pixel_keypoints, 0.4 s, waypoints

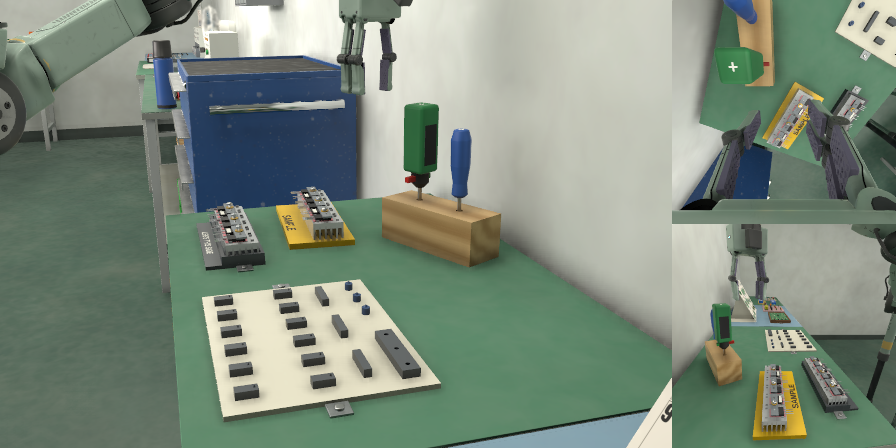R 53 -223 1059, 1 95 30, -78 19 -60, 55. Base. Camera 1130, -1 -95 -30

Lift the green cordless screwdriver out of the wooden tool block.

R537161500554279501519284501
